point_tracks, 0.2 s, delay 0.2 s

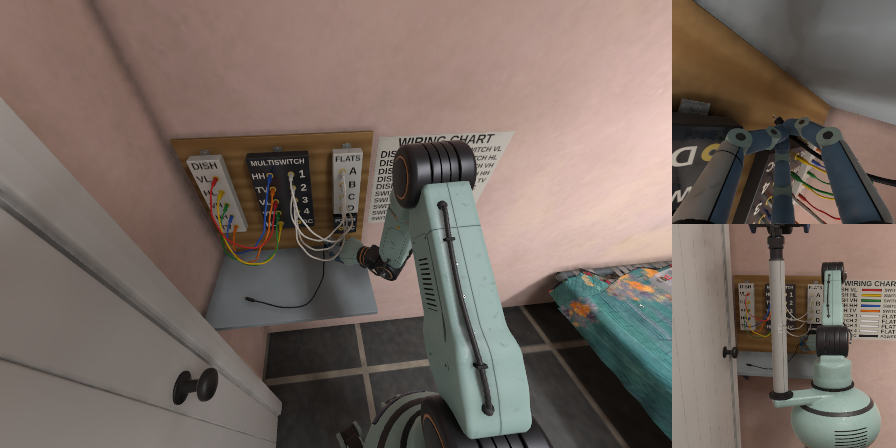R -27 74 817, -73 -16 66, -66 40 -64, 0, tips 0 -2 143, 9 2 146, -9 2 146. Base. Head -25 43. Camera 1544, 0 -73 -69
0: (353.7, 251.5, 0.738)
1: (329.5, 242.2, 0.823)
2: (325.7, 244.7, 0.810)
3: (0.000, -0.002, 0.143)
4: (0.009, 0.002, 0.146)
5: (-0.009, 0.002, 0.146)
base: (0.000, 0.000, 0.000)
head: (-0.434, 0.759)

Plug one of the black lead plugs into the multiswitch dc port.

0: (341.9, 255.0, 0.733)
1: (318.9, 236.2, 0.807)
2: (308.0, 243.9, 0.766)
3: (0.000, 0.020, 0.125)
4: (-0.027, -0.016, 0.112)
5: (0.026, -0.015, 0.113)
